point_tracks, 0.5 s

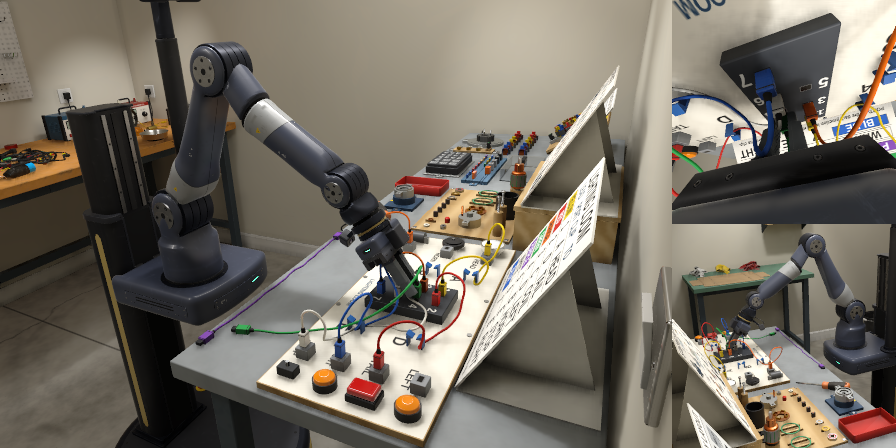R 140 116 907, 55 83 4, 48 -36 80, 14. Base. Camera 511, -6 -93 -37
0: (374.9, 231.8, 0.902)
1: (407.5, 290.2, 0.893)
2: (414.0, 281.8, 0.920)
base: (0.000, 0.000, 0.000)

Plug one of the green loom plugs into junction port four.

0: (375.2, 237.9, 0.906)
1: (408.7, 294.5, 0.903)
2: (412.6, 289.3, 0.920)
